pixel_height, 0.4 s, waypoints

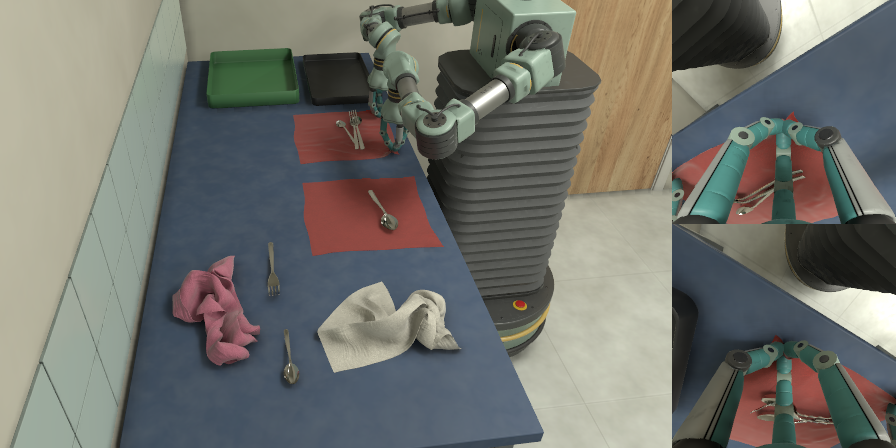R 143 858 1713, 0 100 -1, 13 -1 -99, 0, tips 0 -8 147, 7 3 148, -7 4 147. L 171 857 1495, 0 100 0, 13 0 -99, 0, tips 0 4 145, 6 -4 147, -5 -4 147. Base. Camera 874, 0 61 80, 100 0 0

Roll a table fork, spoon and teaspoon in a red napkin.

R378106035500500500538t500528480i466481468m534481469 L392140036500500500538t500476483i467519470m531518471 B500500500
